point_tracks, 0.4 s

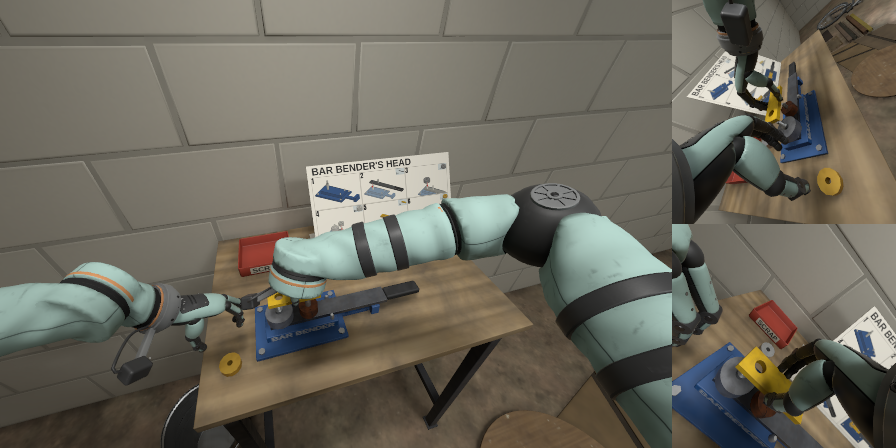R -86 140 520, -1 79 61, -27 -59 76, 31, tips 13 19 104, 18 62 105, 4 63 105. L -203 192 448, -1 79 61, -69 44 -57, 52, tips 13 -7 105, 18 -72 106, 3 -72 105. Base. Camera 549, 0 -79 -61
0: (286.3, 248.8, 0.446)
1: (294.6, 301.9, 0.500)
2: (291.1, 282.0, 0.539)
3: (0.013, 0.019, 0.104)
4: (0.018, 0.062, 0.105)
5: (0.004, 0.063, 0.105)
10: (197.8, 288.8, 0.374)
11: (199.1, 346.6, 0.427)
12: (238.4, 318.5, 0.468)
13: (0.013, -0.007, 0.105)
14: (0.018, -0.072, 0.106)
15: (0.003, -0.072, 0.105)
base: (0.000, 0.000, 0.000)

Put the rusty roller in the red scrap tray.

0: (331.6, 247.2, 0.443)
1: (334.0, 297.8, 0.503)
2: (329.5, 283.8, 0.530)
3: (0.016, 0.050, 0.093)
4: (0.017, 0.041, 0.099)
5: (0.004, 0.052, 0.102)
10: (251.7, 263.5, 0.411)
11: (250.5, 323.0, 0.458)
12: (275.8, 293.6, 0.509)
